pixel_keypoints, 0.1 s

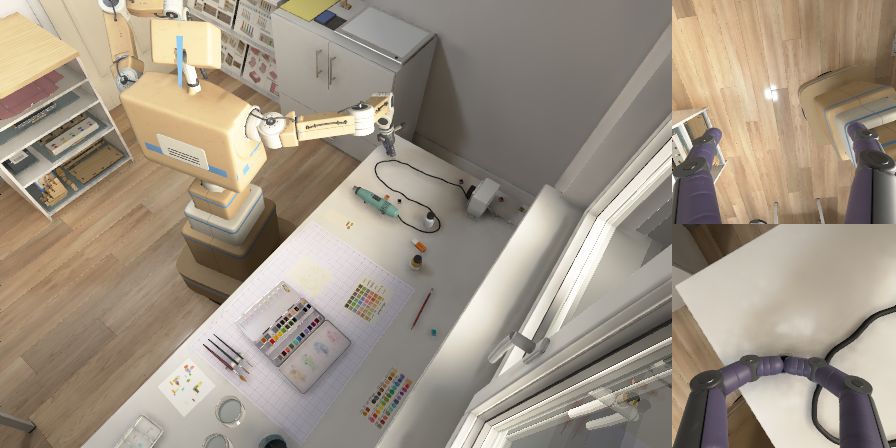R 229 -310 1881, 18 47 87, 37 78 -50, 0, tips 0 -9 130, 0 7 130. L -607 -670 1873, -2 55 84, 73 58 -36, 126, tips 0 75 146, 0 -74 147. Base. Camera 1406, 2 -55 -84

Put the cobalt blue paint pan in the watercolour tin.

R550362505552386504554391505t500502500i500496500 L351229500369278500348255500 B500500500
